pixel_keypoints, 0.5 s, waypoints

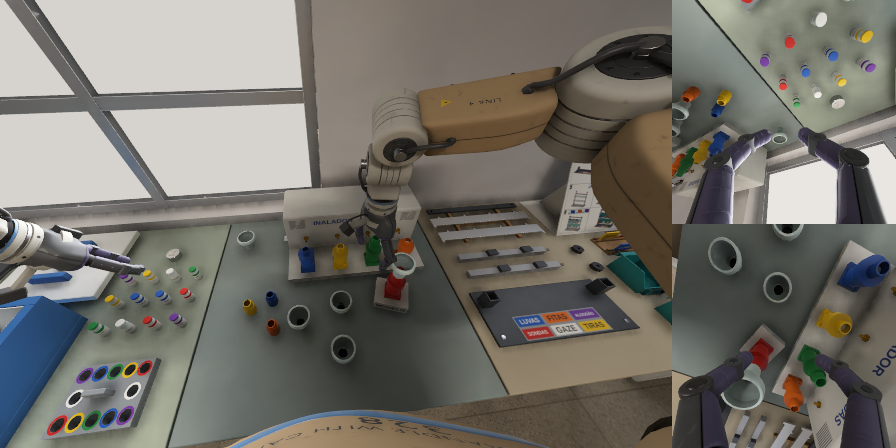R 84 68 531, 0 70 72, -48 -63 61, 72, tips 0 -44 146, 0 44 146. L -424 83 461, 17 36 92, -91 -30 29, 30, tips 0 24 146, 0 -23 146. Base. Head -7 45. Camera 610, 0 -70 -72

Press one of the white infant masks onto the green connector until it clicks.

R506563566520623564491585545t500500500i500500500 L217536500286551502303566498t500500500i500500500 B500500500
